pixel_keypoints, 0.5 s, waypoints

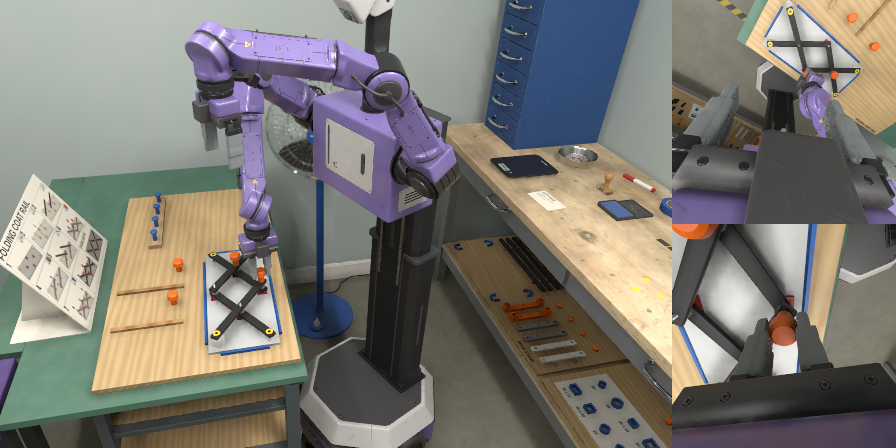R -206 130 1460, -2 84 54, 92 -21 35, 28. L -228 -144 1084, -2 84 54, -61 -44 66, 94. Base. Camera 1001, 2 -84 -54

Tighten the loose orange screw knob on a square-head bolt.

R421515500416578493432563508 L381307500 B500500500
